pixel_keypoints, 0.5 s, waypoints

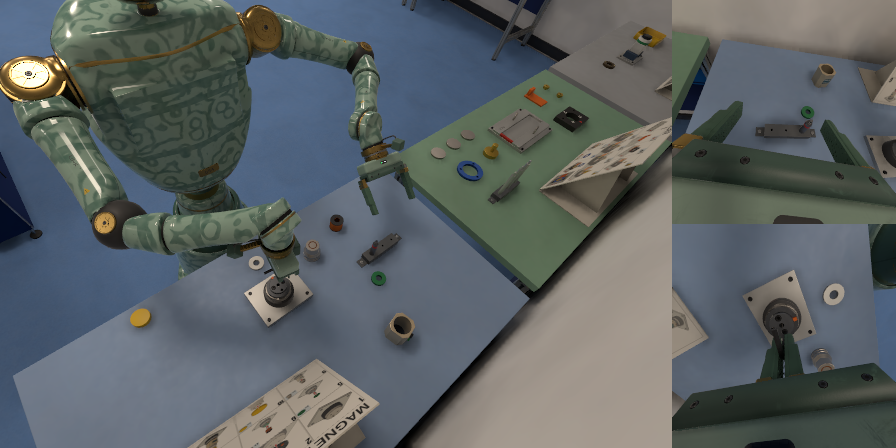R -131 113 798, -10 56 82, -48 -75 45, 4. L 150 -57 904, 36 93 10, -86 37 -36, 110. Base. Camera 855, 10 -56 -82

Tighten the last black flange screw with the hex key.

R441532499453590487433553512 L540402500 B500500500
